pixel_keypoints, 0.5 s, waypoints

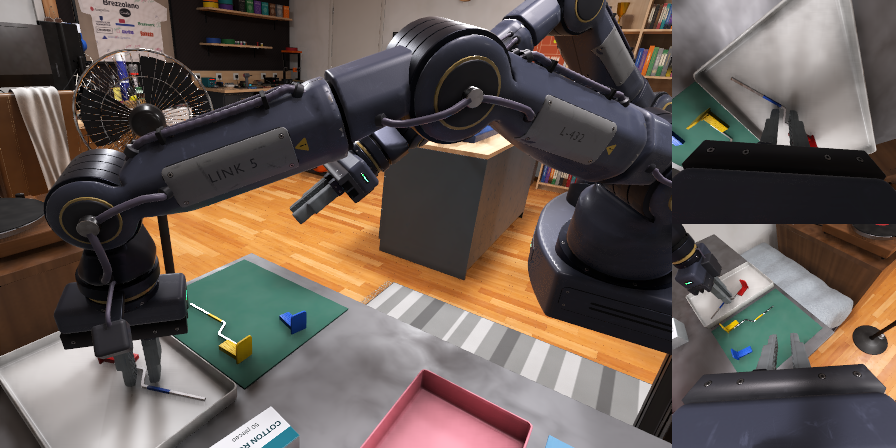R -55 -20 613, -77 63 5, -26 -39 88, 18. L -221 168 447, -11 85 52, -95 6 -30, 14. Camera 356, 4 -92 -39

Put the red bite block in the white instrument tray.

R523407502466486499462473499 L283513428286656437320649439
